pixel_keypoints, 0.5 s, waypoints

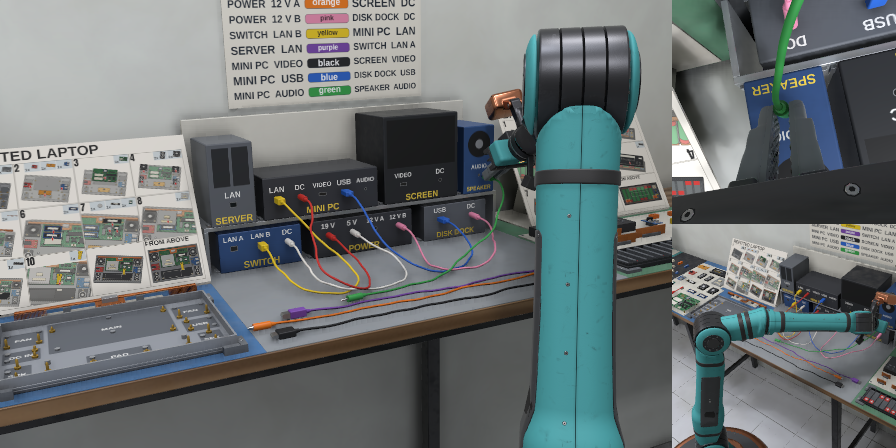R 336 -108 1498, -30 37 88, -92 13 -37, 10. Camera 415, -4 -97 -24

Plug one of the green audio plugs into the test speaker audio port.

R680384505655422504647423506
